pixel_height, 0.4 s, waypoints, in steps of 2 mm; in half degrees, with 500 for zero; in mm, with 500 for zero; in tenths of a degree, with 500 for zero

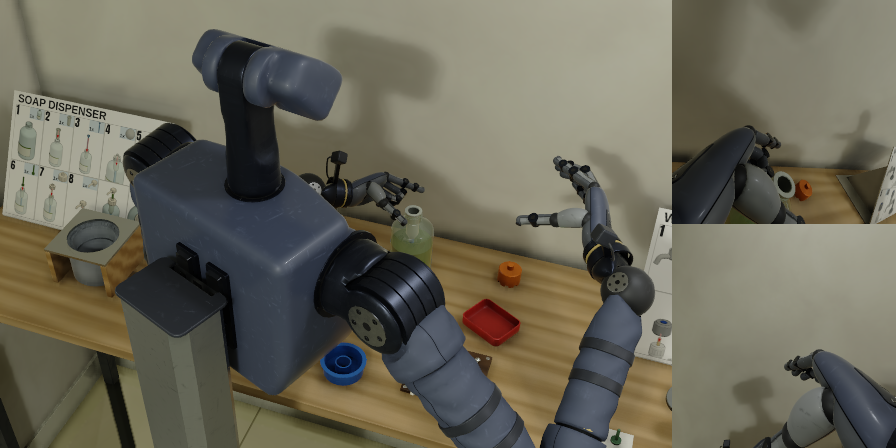R 318 856 1103, -72 18 67, 57 -40 72, 96, tips 15 -12 123, 21 106 124, 4 106 125, -13 107 122, -28 104 102. L 148 1155 1450, 87 35 -36, -37 -2 -93, 72, tips 15 12 123, 15 -106 124, 7 -43 74, -10 -41 66, -21 -39 59. Base. Camera 2201, 0 64 77, 100 1 0

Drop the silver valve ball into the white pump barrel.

R541191673 L401198533506507502476t500482498i500515499m500500500r500500500l500500500 B500500500
